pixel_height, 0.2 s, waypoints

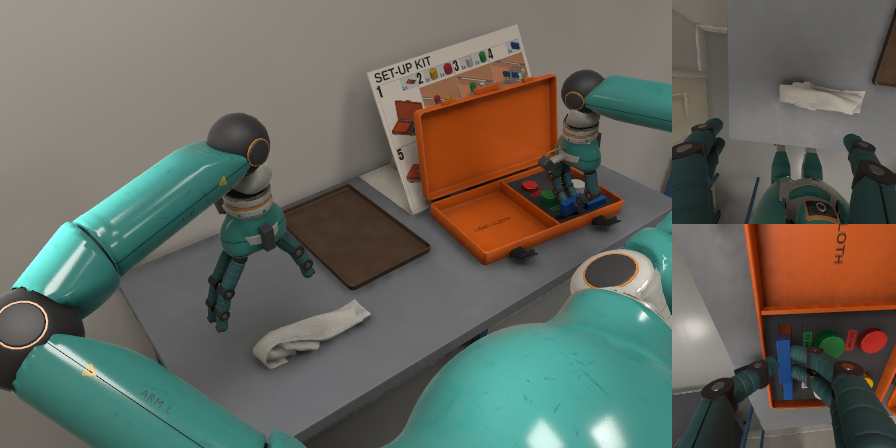R 426 686 967, 13 99 7, -45 -1 90, 8, tips 0 -12 145, 12 13 146, -12 13 146. L -130 574 617, 0 100 0, 79 0 62, 126, tips 0 75 145, 12 -74 147, -12 -74 147. Base. Camera 744, -3 60 80, 100 5 0

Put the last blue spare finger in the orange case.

R572200053501502502492t500519490i500484493m500484493
